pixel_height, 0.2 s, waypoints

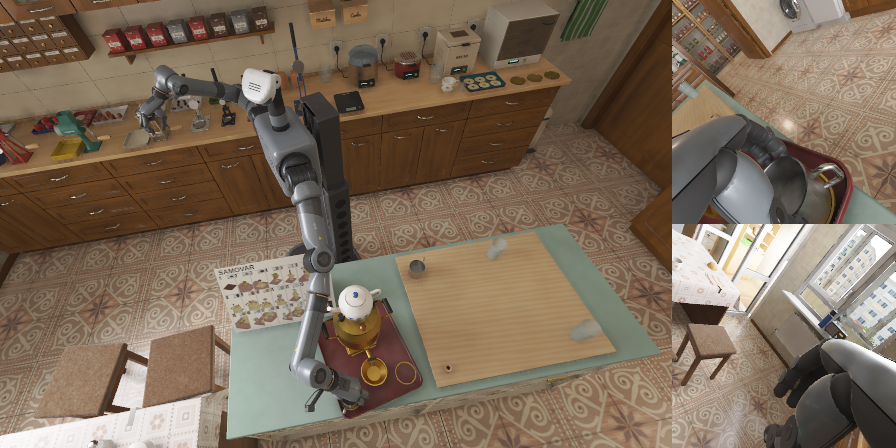R -831 753 1125, -15 98 -11, -79 -18 -58, 28, tips 17 25 123, 26 69 125, 6 69 124, -13 40 67. L -45 1183 157, 0 100 0, -98 0 19, 58, tips 16 -9 124, 27 -83 125, 6 -85 125, -14 -43 56. Base. Camera 1238, -6 80 60, 100 8 0

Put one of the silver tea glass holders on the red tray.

R157128485500500500499t500500500i500499500m500500500r500500499 L349396053500500500486t500500500i500501500m500501500r500500500 B500500500
